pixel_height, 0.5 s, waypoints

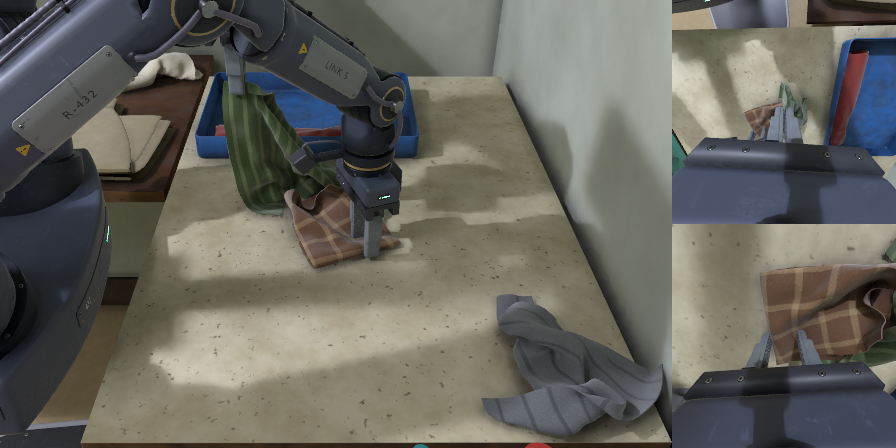R 41 594 780, 0 100 0, -36 0 93, 37. L -134 400 874, 0 100 0, 10 0 99, 2. Base. Camera 611, 0 59 81, 100 0 0

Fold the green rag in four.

R364241013499500500486 L236082212500500500501 B500500500
